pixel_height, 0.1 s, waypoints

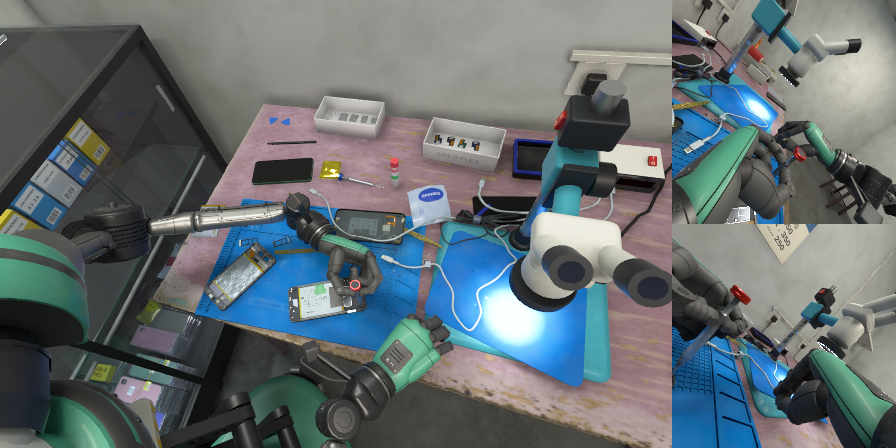R 61 644 171, 49 79 37, 56 -61 56, 0, tips 13 40 123, 21 48 125, 4 50 125, -12 51 122, -28 53 109. L -53 613 219, 7 16 -99, -100 -2 -7, 0, tips 19 -38 105, 19 -54 107, 7 -45 63, -10 -43 56, -22 -41 51. Camera 694, -13 84 52, 99 15 0

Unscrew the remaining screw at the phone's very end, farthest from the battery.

R426328050500500500501t502504500i500502500m500500500r500500500l500501500 L358299079499479499500t501486492i503515490m500501501r500500500l501500501
